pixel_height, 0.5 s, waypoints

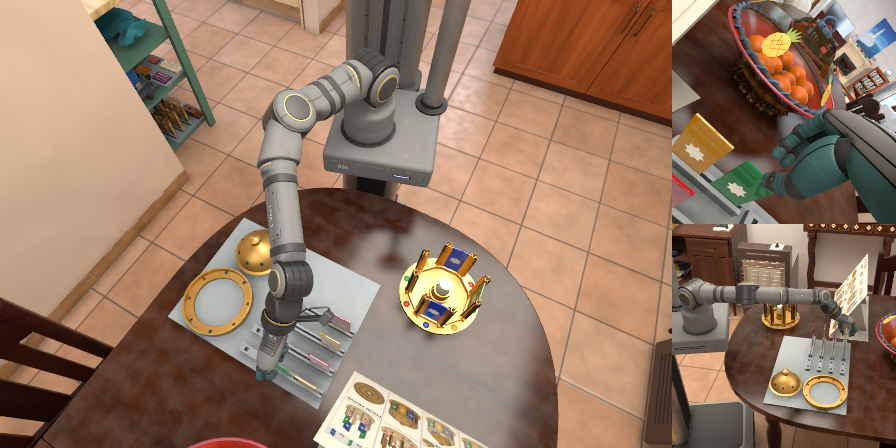R -138 774 117, -4 100 -6, -48 -7 -88, 16, tips 13 26 105, 18 54 105, 4 54 105. Base. Camera 918, -2 87 49, 100 2 0

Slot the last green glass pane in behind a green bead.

R278366107500501500497t500501500i500499500m500497500
